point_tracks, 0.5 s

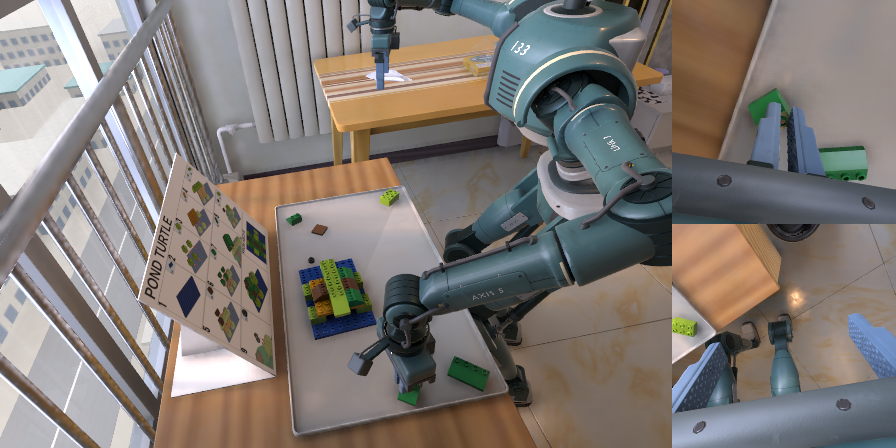R 132 -416 1174, 8 76 64, 19 -64 74, 110. L 114 267 706, 8 77 64, -34 -58 74, 8. Base. Camera 700, -8 -76 -64
0: (381.5, 30.3, 1.098)
1: (379.3, 84.6, 1.126)
2: (384.4, 67.1, 1.223)
10: (404.1, 338.7, 0.629)
11: (398.6, 373.3, 0.716)
12: (406.3, 387.7, 0.695)
base: (0.000, 0.000, 0.000)

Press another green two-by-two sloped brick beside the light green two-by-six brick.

0: (381.4, 30.3, 1.097)
1: (379.2, 84.5, 1.126)
2: (384.3, 67.0, 1.222)
10: (399.4, 320.8, 0.617)
11: (395.9, 360.2, 0.701)
12: (400.6, 370.6, 0.685)
